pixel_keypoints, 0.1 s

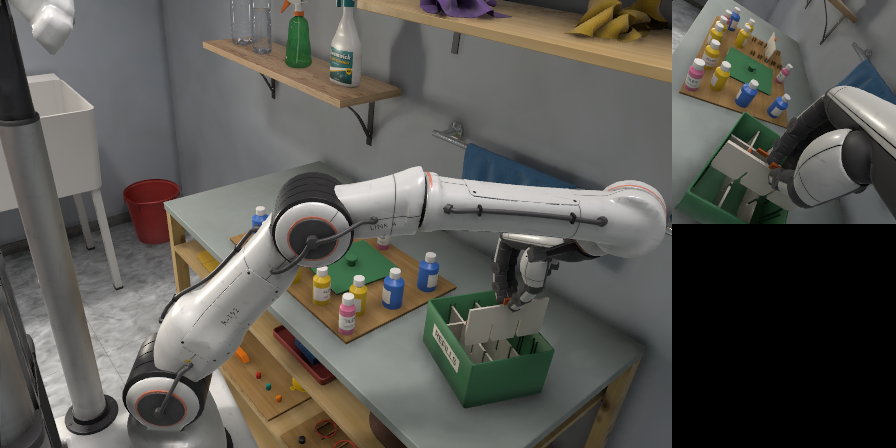R 308 129 976, -7 82 57, -28 -57 77, 0, tips 21 56 176, 33 76 178, 9 76 177, -15 60 80, -31 60 72. Base. Camera 787, 4 -87 -50

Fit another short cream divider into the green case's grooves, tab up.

R690539509675626506669611510t502516494i499493497m500492496r500500500l501500500 B500500500
